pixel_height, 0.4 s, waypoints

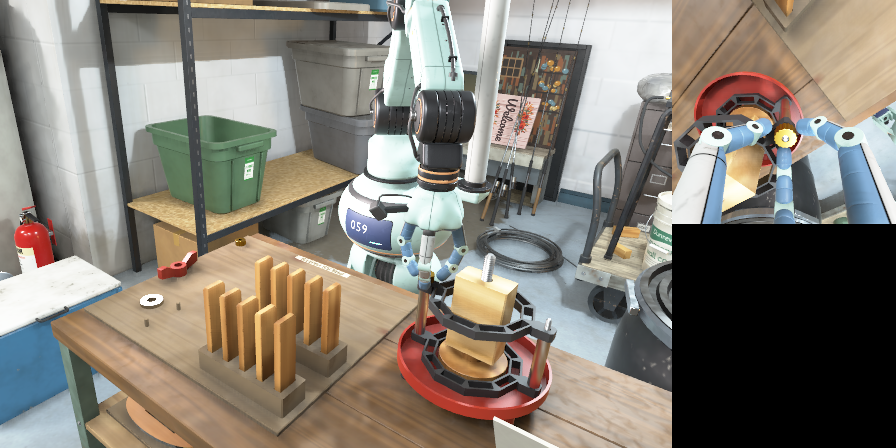R 162 381 699, 2 100 0, 31 0 95, 32, tips 0 -24 147, 21 12 146, -21 12 146. Base. Camera 549, 2 39 92, 100 -4 0

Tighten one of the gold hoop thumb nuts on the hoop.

R427272169500501500488t500508500i493495501m507495501 B500500500
